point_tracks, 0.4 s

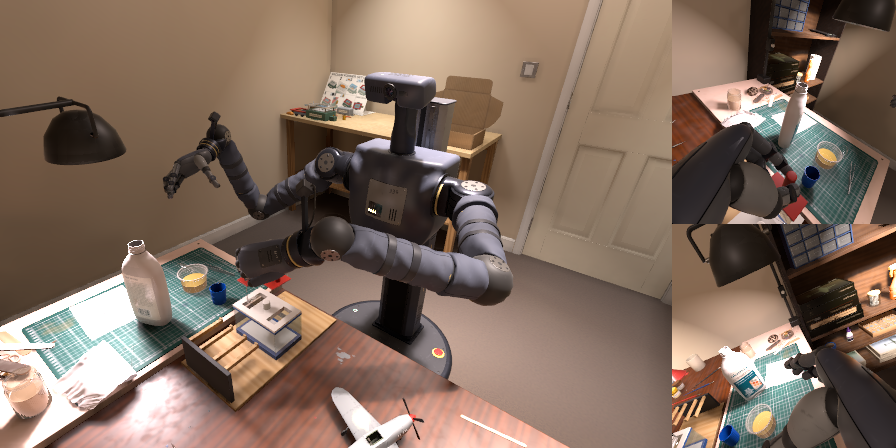R -382 -100 978, 35 83 -44, -90 16 -41, 96, tips 15 -12 123, 21 106 124, 4 106 125, -13 107 122, -28 104 102. L -170 77 738, -34 27 90, 91 -14 38, 3, tips 16 -33 125, 17 -57 126, 6 -44 65, -10 -42 57, -22 -41 53. Base. Camera 593, 4 -88 -47
0: (185.3, 152.6, 1.032)
1: (215.0, 183.3, 1.002)
2: (169.2, 188.2, 0.954)
3: (0.015, -0.012, 0.123)
4: (0.021, 0.106, 0.124)
5: (0.004, 0.106, 0.125)
6: (-0.013, 0.107, 0.122)
7: (-0.028, 0.104, 0.102)
10: (259.7, 249.1, 0.629)
11: (256.4, 260.2, 0.742)
12: (245.2, 262.3, 0.733)
13: (0.016, -0.033, 0.125)
14: (0.017, -0.057, 0.126)
15: (0.006, -0.044, 0.065)
16: (-0.010, -0.042, 0.057)
17: (-0.022, -0.041, 0.053)
base: (0.000, 0.000, 0.000)

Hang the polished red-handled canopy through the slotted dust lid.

0: (185.4, 152.6, 1.031)
1: (215.0, 183.3, 1.002)
2: (169.2, 188.2, 0.954)
10: (261.0, 266.1, 0.646)
11: (256.6, 274.6, 0.758)
12: (246.9, 276.5, 0.750)
13: (0.017, -0.041, 0.122)
14: (0.018, -0.048, 0.123)
16: (-0.010, -0.041, 0.058)
17: (-0.021, -0.041, 0.052)
